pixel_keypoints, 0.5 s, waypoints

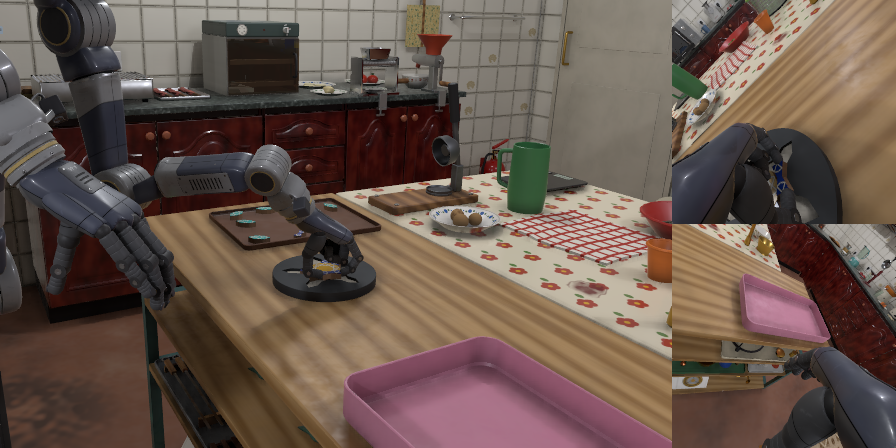R -237 66 701, -3 95 31, 100 5 -7, 96, tips 15 -12 123, 21 106 124, 4 106 125, -13 107 122, -28 104 102. L -8 100 1224, -2 95 31, -94 9 -34, 19, tips 16 -23 107, 17 -69 108, 6 -45 64, -10 -42 58, -21 -41 52. Base. Camera 497, 2 -95 -31

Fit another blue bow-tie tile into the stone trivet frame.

R265426500222587500329597500 L495490506488583508499581504t500498499i500505498m500500500r500501501l500500500 B500500500
